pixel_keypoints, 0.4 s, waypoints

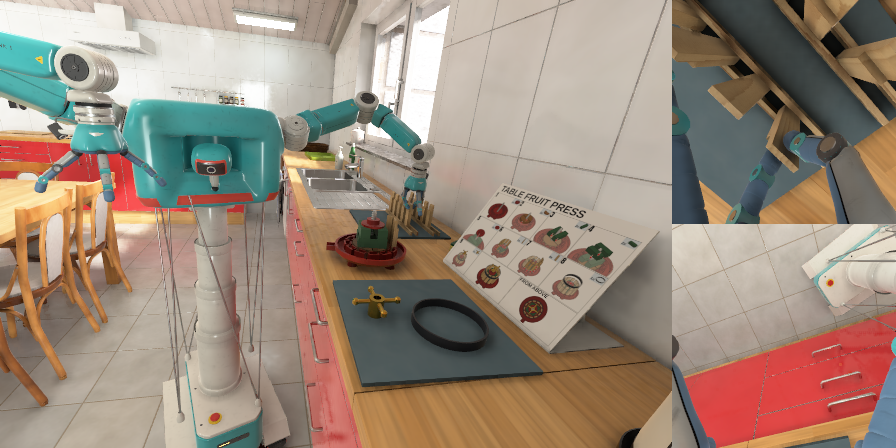R -444 -63 609, -7 95 32, 80 -13 58, 126, tips 0 -95 108, 95 0 109, 0 95 109, -93 0 110. L 298 -72 1247, -10 88 46, 98 2 17, 5, tips 0 9 124, 96 0 109, 0 -9 124, -95 0 110. Base. Camera 416, 8 -94 -32

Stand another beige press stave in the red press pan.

R263354502224454500315447500t500500500i500500500m500500500r498500498 L582414481577458481574458483t500484489i492500506m500525482r508500507 B500500500
